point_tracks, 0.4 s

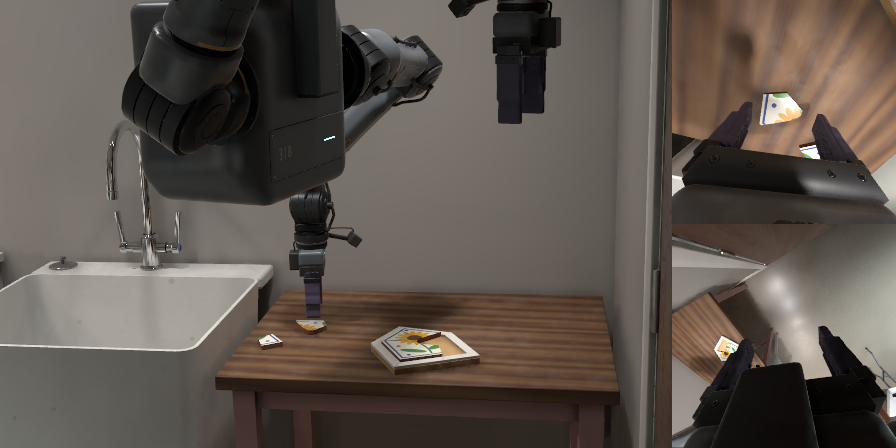R 237 -147 1354, 3 97 22, -43 22 -87, 94. L -44 165 2168, 4 98 22, -2 22 -98, 85. Base. Camera 1496, -4 -97 -22
0: (521.4, 12.1, 1.327)
1: (533.1, 102.7, 1.404)
2: (507.9, 113.5, 1.304)
10: (310.8, 246.8, 2.142)
11: (312.2, 311.5, 2.117)
12: (314.4, 296.4, 2.219)
base: (0.000, 0.000, 0.000)

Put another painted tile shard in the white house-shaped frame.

0: (521.6, 12.0, 1.327)
1: (533.3, 102.6, 1.404)
2: (508.2, 113.4, 1.304)
10: (308.1, 251.2, 2.146)
11: (308.7, 315.8, 2.122)
12: (312.4, 300.5, 2.224)
